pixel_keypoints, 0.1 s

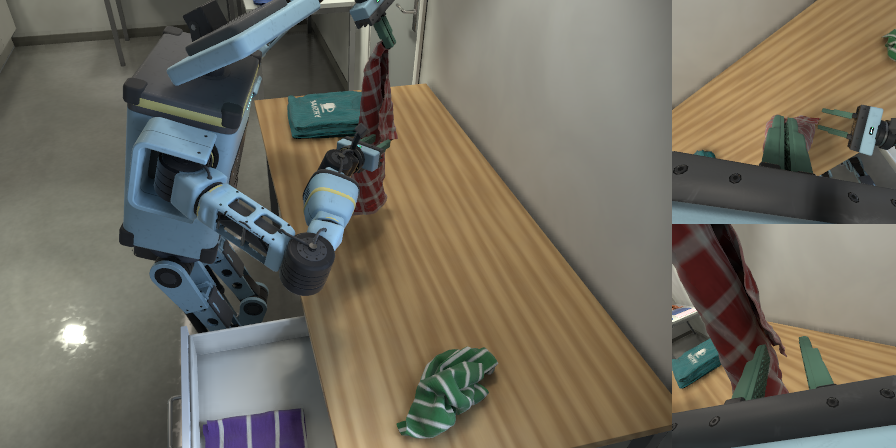R 113 -216 1456, 57 -41 71, 82 37 -44, 35. L 131 -446 1354, 47 69 55, -52 72 -46, 3. Base. Camera 1893, 0 -77 -64

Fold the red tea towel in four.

R521394511538369509553377512 L531160500549232499555222502 B500500500
